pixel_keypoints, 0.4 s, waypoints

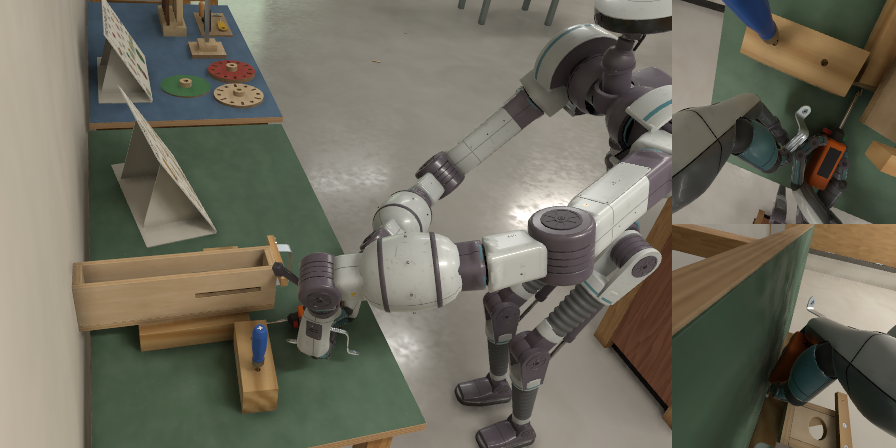R -67 217 1470, -95 32 -1, 21 59 -78, 36, tips 26 30 153, 30 87 155, 5 85 154. L -22 231 1370, 25 8 96, 24 -97 2, 1, tips 22 -47 153, 29 -69 155, 5 -69 154. Base. Camera 1888, 13 -79 -60

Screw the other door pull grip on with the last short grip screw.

R520610499471626495474643503t499527492i500482495m501495499 L473663500490650500488659500t503477491i499515494m501507497 B501500500
